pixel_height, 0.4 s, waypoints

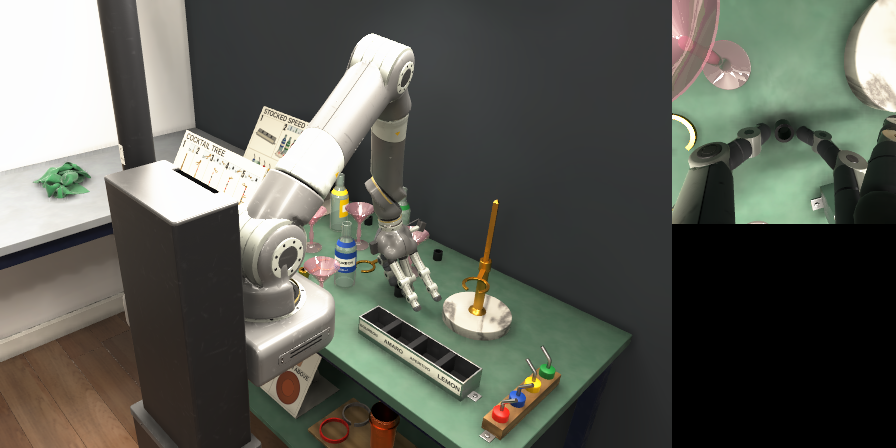R 191 844 1268, 20 98 0, 46 -9 -88, 35, tips 0 -30 176, 30 125 157, 0 28 178, -30 125 157. Base. Camera 879, 1 47 88, 100 -3 0

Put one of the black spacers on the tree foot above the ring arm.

R399286026500500500472t500519495i500495504m500472490r500495504 B500500500
